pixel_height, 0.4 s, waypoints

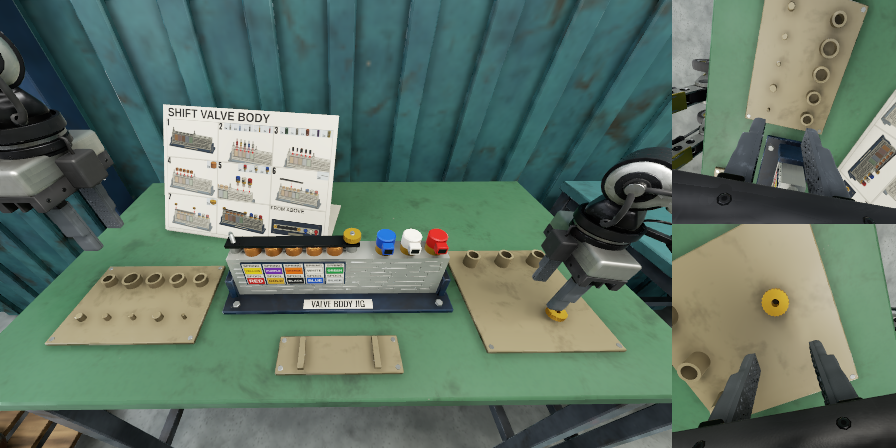R 356 361 264, -1 100 0, -17 0 -99, 48. L -325 238 270, -1 100 0, -2 0 100, 36. Base. Head -8 40. Camera 441, 0 64 77, 100 0 0

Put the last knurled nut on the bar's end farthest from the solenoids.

R567301054500480499500 L100229203
